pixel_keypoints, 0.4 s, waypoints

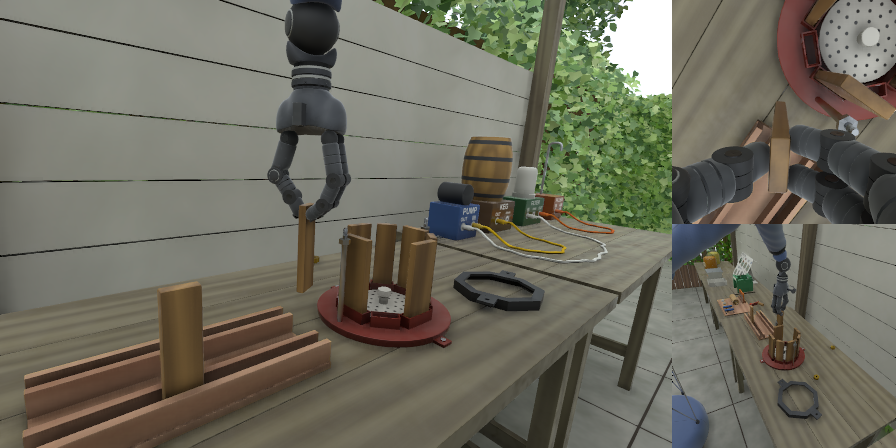R -42 -28 567, -3 98 19, 94 9 -32, 7, tips 0 -19 176, 15 11 178, -15 11 178. Base. Camera 297, 6 -98 -20

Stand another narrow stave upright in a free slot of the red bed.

R505366608498469599509470610t500527487i500479490m500479490 B500500500
